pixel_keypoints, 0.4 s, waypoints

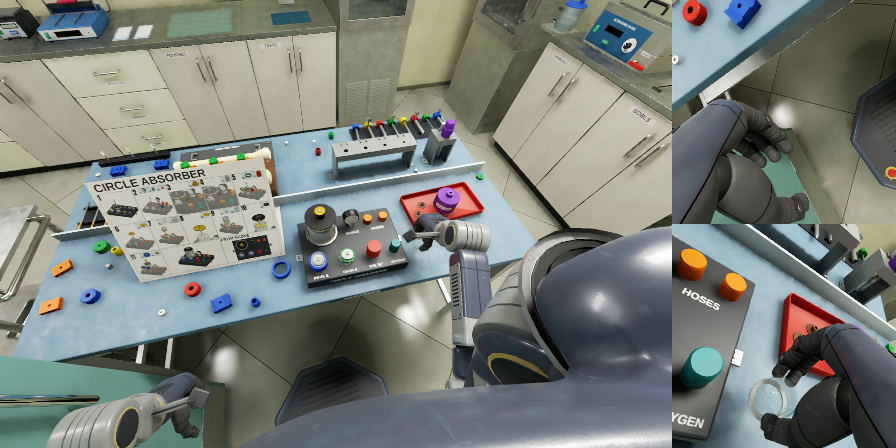R 248 48 760, 0 55 83, 0 -83 55, 33, tips 15 23 124, 24 71 125, 6 72 125, -10 41 58, -22 41 52. L -279 382 520, 15 86 49, 28 44 -85, 40, tips 15 -19 124, 21 -75 125, 4 -74 126, -12 -75 122, -27 -77 109. Base. Head -18 56. Camera 738, 0 -55 -83

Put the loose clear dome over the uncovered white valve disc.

R575471413566520429563502420t501508499i500497500m500495499r500500500l500500500 L333735498358812495363759505t500501500i500501500m500500500r500500500l500500500 B499500500
